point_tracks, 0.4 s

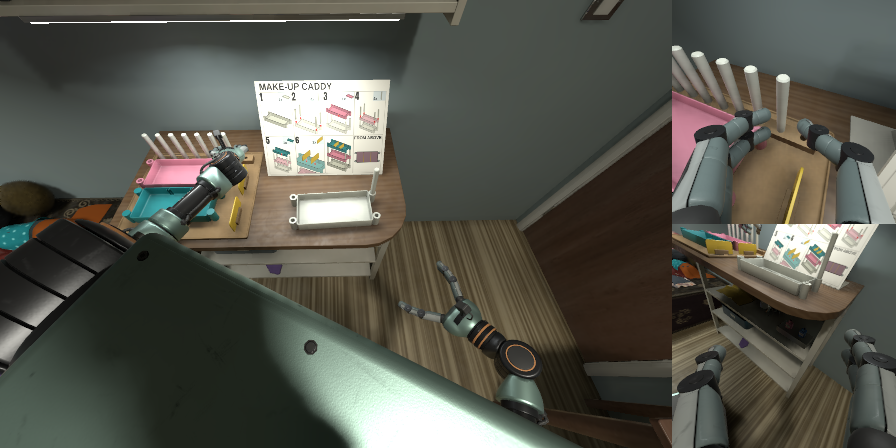R 233 167 648, -54 -47 69, 74 -66 13, 126, tips 0 -75 146, 12 74 147, -12 74 147. L -361 -252 823, -35 -47 81, 92 -33 20, 28, tips 0 23 146, 12 -22 146, -12 -22 146. Base. Camera 677, 0 -52 -86
0: (463.3, 319.2, 0.565)
1: (403.1, 304.8, 0.639)
2: (441.0, 266.8, 0.658)
3: (0.000, -0.075, 0.146)
4: (0.012, 0.074, 0.147)
5: (-0.012, 0.074, 0.147)
10: (228.3, 157.6, 0.726)
11: (235.8, 146.9, 0.828)
12: (221.3, 150.7, 0.818)
13: (0.000, 0.023, 0.146)
14: (0.012, -0.022, 0.146)
15: (-0.012, -0.022, 0.146)
base: (0.000, 0.000, 0.000)

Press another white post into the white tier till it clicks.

0: (463.3, 319.2, 0.565)
1: (403.1, 304.9, 0.638)
2: (441.0, 266.9, 0.657)
10: (228.3, 155.3, 0.757)
11: (234.2, 145.5, 0.859)
12: (222.5, 148.7, 0.850)
13: (0.000, 0.018, 0.146)
14: (0.012, -0.019, 0.147)
15: (-0.012, -0.019, 0.147)
